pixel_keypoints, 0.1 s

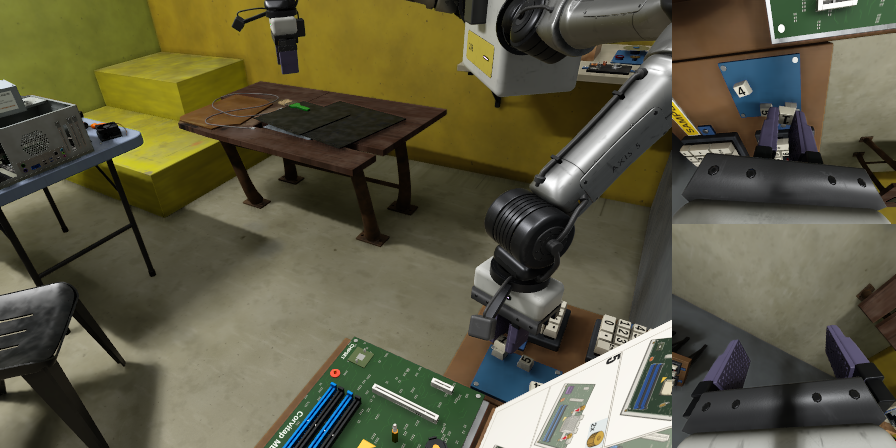R -115 -382 1068, 7 84 53, -20 -51 84, 94. L 235 150 613, 7 84 53, -62 -38 68, 16. Base. Camera 1338, -8 -84 -54

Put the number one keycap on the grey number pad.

R444176500 L689538539668629535684651535 B500500500
